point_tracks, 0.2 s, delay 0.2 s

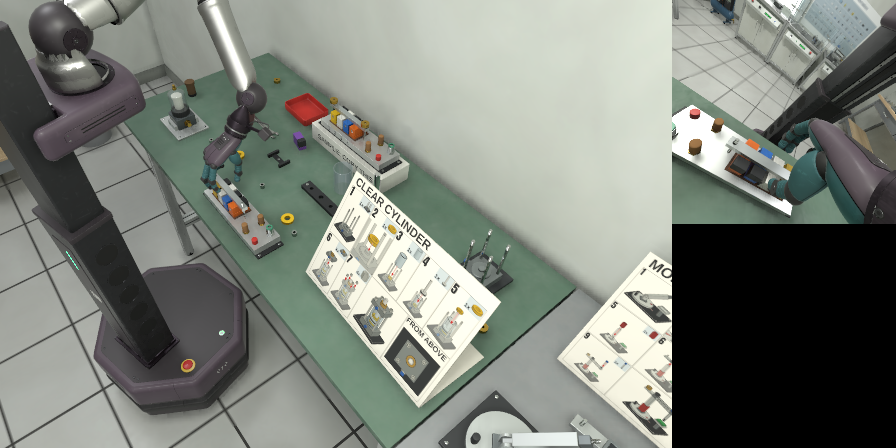R -292 -110 1310, -2 69 72, -79 43 -44, 47, tips 15 15 124, 23 77 125, 6 77 125, -10 42 60, -22 40 54. Base. Camera 1009, 0 -66 -75
0: (218.3, 145.1, 1.223)
1: (236.3, 176.5, 1.324)
2: (214.0, 186.6, 1.295)
3: (0.015, 0.015, 0.124)
4: (0.023, 0.077, 0.125)
5: (0.006, 0.077, 0.125)
6: (-0.010, 0.042, 0.060)
7: (-0.022, 0.040, 0.054)
base: (0.000, 0.000, 0.000)

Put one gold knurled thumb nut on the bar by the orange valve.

0: (227.8, 117.0, 1.278)
1: (246.3, 151.7, 1.371)
2: (221.7, 155.3, 1.359)
3: (0.015, 0.016, 0.125)
4: (0.023, 0.079, 0.125)
5: (0.006, 0.079, 0.125)
6: (-0.010, 0.041, 0.064)
7: (-0.020, 0.038, 0.058)
